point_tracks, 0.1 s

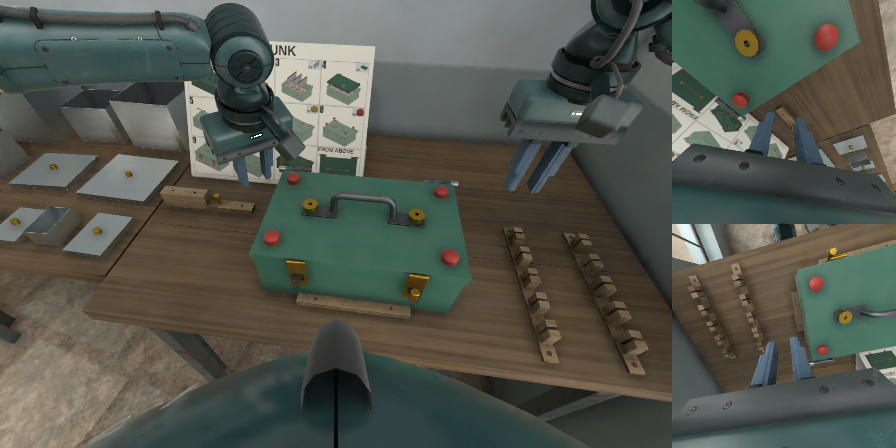R 250 -58 400, 0 67 74, -99 -10 9, 19. L -133 -81 493, -15 49 86, -84 40 -38, 28. Base. Head 0 48. Camera 1280, 0 -67 -74
0: (577.6, 89.0, 0.311)
1: (538.9, 180.6, 0.398)
2: (508.1, 178.0, 0.402)
10: (246.5, 114.5, 0.390)
11: (239.7, 178.3, 0.484)
12: (267.5, 168.3, 0.502)
base: (0.000, 0.000, 0.000)
head: (0.000, 0.839)

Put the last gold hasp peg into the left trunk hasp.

0: (577.5, 88.9, 0.311)
1: (538.9, 180.6, 0.398)
2: (508.1, 178.0, 0.402)
10: (219.4, 100.8, 0.415)
11: (216.4, 165.7, 0.505)
12: (241.9, 154.5, 0.527)
head: (0.001, 0.839)
